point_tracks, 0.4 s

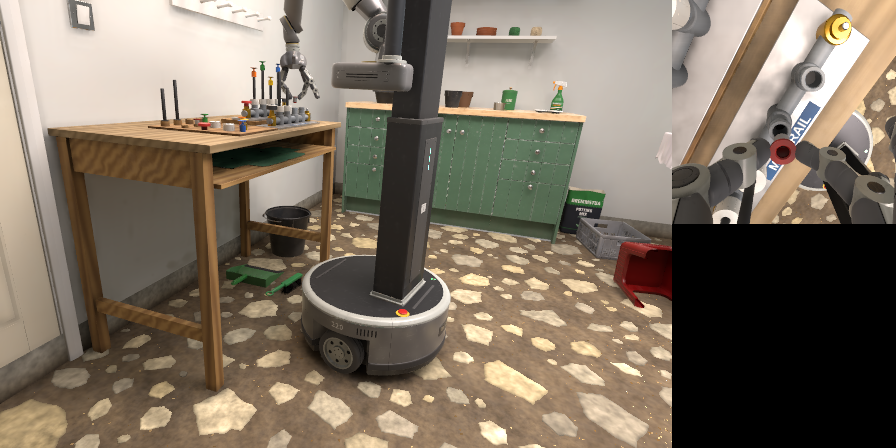R -180 -568 1752, 2 94 33, 99 -7 13, 21, tips 0 -24 175, 30 99 175, 0 20 178, -30 95 177. Base. Camera 999, 5 -95 -32
0: (292.5, 64.2, 1.713)
1: (289.4, 93.7, 1.750)
2: (298.6, 93.5, 1.755)
3: (0.000, -0.024, 0.175)
4: (0.030, 0.099, 0.175)
5: (0.000, 0.020, 0.178)
6: (-0.030, 0.095, 0.177)
base: (0.000, 0.000, 0.000)

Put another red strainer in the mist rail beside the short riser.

0: (292.4, 69.0, 1.719)
1: (290.9, 98.3, 1.757)
2: (296.9, 98.1, 1.760)
3: (0.000, -0.017, 0.173)
5: (0.000, 0.010, 0.175)
